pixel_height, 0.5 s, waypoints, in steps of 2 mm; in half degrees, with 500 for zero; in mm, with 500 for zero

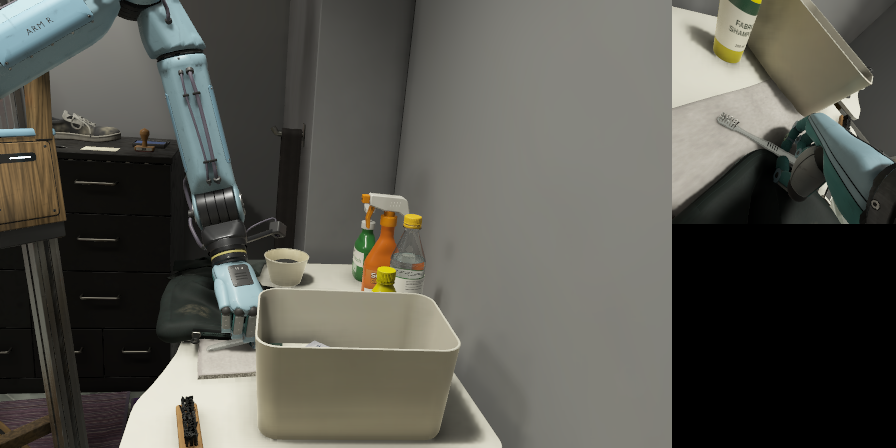R -109 446 821, 0 100 0, 53 0 -85, 0, tips 18 35 105, 20 56 108, 6 44 63, -10 42 56, -22 41 51. Camera 1166, 2 27 96, 100 -8 0

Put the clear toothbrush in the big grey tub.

R248327376500500500499t501505498i501494497m500500501r500500500l501500501
